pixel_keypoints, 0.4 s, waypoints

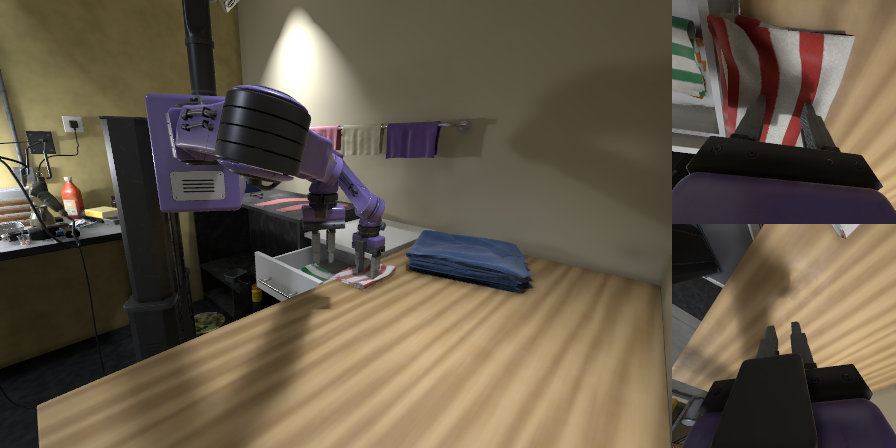R -30 77 725, 0 97 26, 98 -5 17, 22. L 99 151 964, -1 97 26, 70 19 -68, 50. Base. Camera 1230, 1 -97 -26

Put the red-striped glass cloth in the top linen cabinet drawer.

R486475496478549496495547496 L532521476540581471522570482 B501500516
